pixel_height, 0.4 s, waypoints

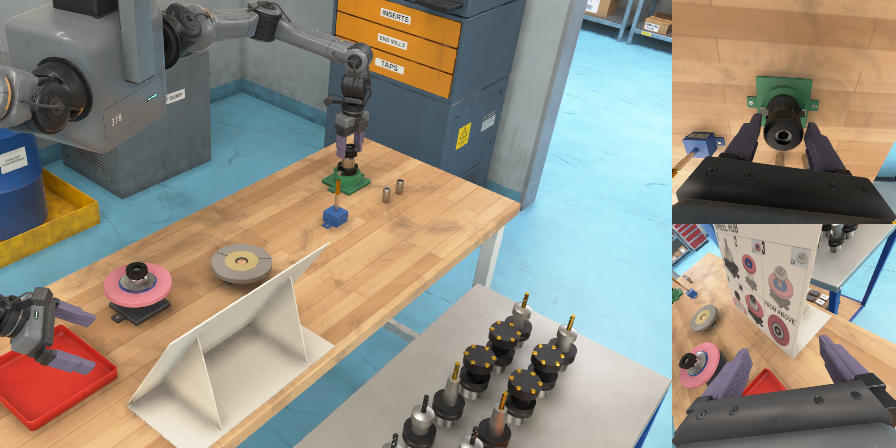R -375 910 955, 73 62 29, 23 17 -96, 94. L 116 1003 1938, 1 100 1, 72 -1 69, 60. Base. Camera 1118, 4 55 84, 100 -8 0

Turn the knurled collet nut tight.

R084341208 L348149115499398499500
